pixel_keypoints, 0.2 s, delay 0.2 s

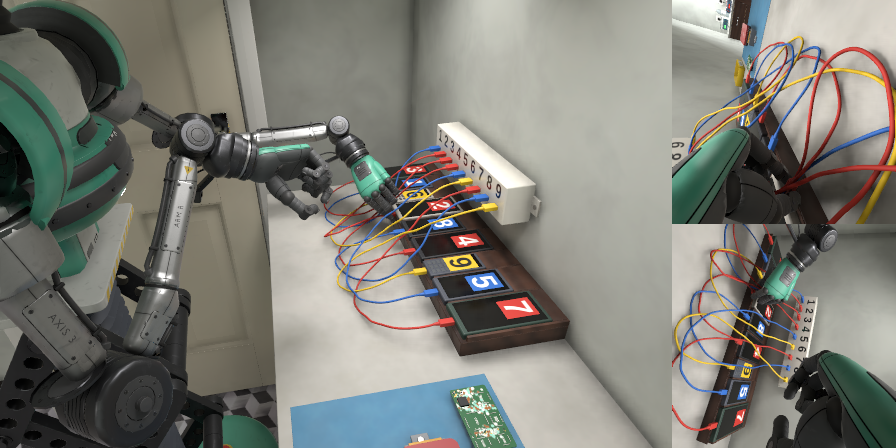R -16 -25 701, 75 67 2, 43 -50 75, 9, tips 18 30 106, 18 64 108, 6 43 74, -10 40 66, -21 39 60. L 122 -26 1028, 61 65 45, -7 -52 85, 1, tips 16 -34 125, 16 -57 127, 6 -43 73, -10 -41 64, -21 -39 58. Base. Camera 1418, -6 -85 -52

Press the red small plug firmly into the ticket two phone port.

R433400500485482498494468503i500500500m500500500r500500500l500500500 L518429500548480497549485503t498496499i501505499m500500500r500500499l500500500 B500500500
